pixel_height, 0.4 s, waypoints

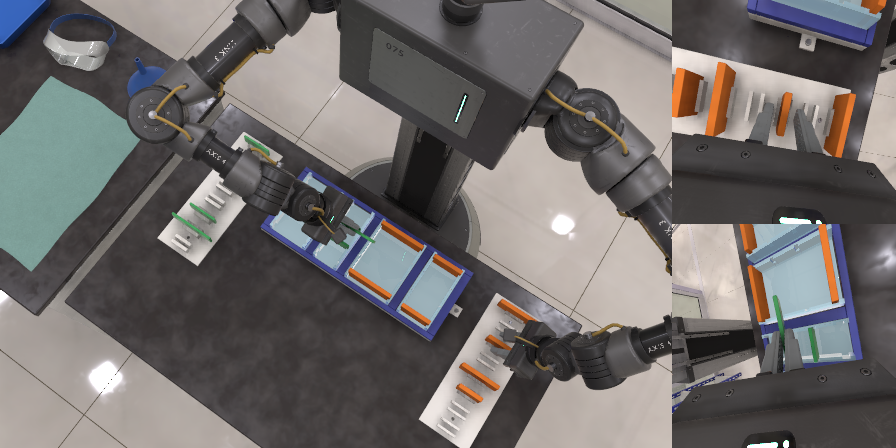R 46 1354 455, 55 84 -1, -52 33 -79, 5. L 372 1420 213, -36 90 24, 56 0 83, 30. Base. Camera 1454, 1 95 32, 100 -1 0

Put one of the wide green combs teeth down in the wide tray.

R387244090507500493495 L501343035 B500500500
